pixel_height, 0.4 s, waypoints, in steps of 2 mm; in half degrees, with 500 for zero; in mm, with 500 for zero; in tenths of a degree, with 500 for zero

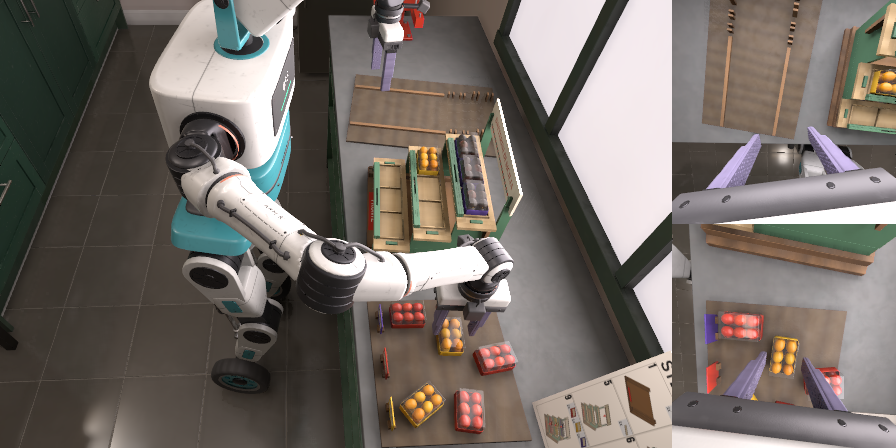R 283 931 451, 0 100 0, 100 0 -2, 64. L 149 787 1122, 0 100 0, 21 0 -98, 86. Base. Camera 1816, 3 79 61, 100 -4 0

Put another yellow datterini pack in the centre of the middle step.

R450332431500501500496 B500500500
